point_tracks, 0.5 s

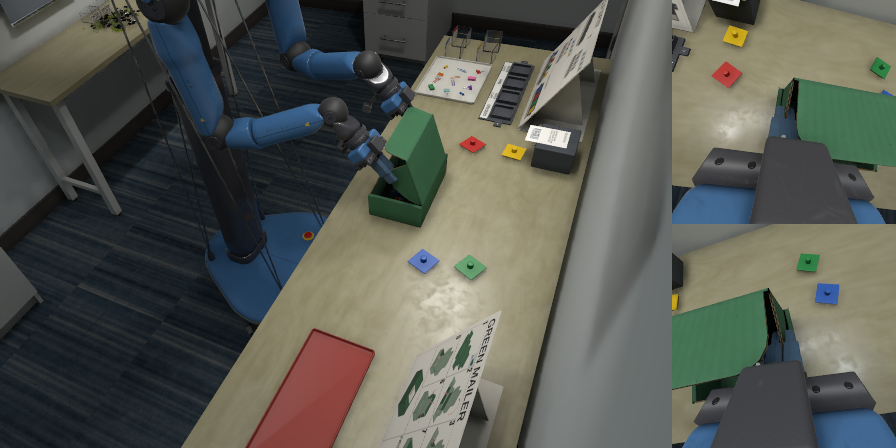R 145 -123 1402, 68 68 27, -48 69 -55, 6. L 234 -272 1513, 68 67 31, -42 69 -59, 2. Base. Camera 1923, -8 -68 -73
0: (360.0, 141.9, 1.370)
1: (393.2, 172.2, 1.409)
2: (388.9, 178.7, 1.395)
10: (391.3, 93.2, 1.476)
11: (417.7, 127.6, 1.507)
12: (420.2, 123.0, 1.520)
base: (0.000, 0.000, 0.000)

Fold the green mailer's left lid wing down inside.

0: (347.3, 155.7, 1.430)
1: (386.5, 179.0, 1.437)
2: (382.6, 184.9, 1.425)
10: (374.7, 110.4, 1.528)
11: (409.4, 135.3, 1.533)
12: (411.2, 131.4, 1.546)
